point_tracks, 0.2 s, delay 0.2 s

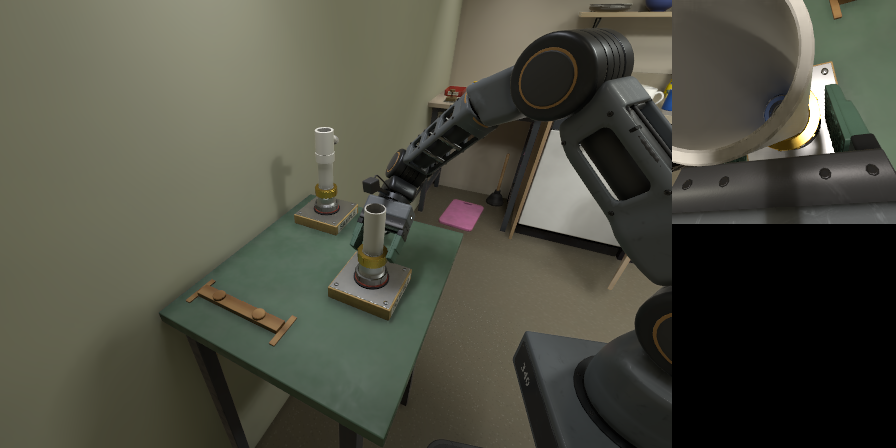R 77 51 662, -41 89 -20, -85 -28 45, 70. Camera 513, -1 -83 -55
0: (394.4, 196.5, 0.686)
1: (393.1, 255.3, 0.642)
2: (353.5, 241.3, 0.682)

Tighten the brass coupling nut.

0: (355.8, 194.9, 0.695)
1: (387.8, 244.7, 0.671)
2: (354.2, 251.8, 0.653)
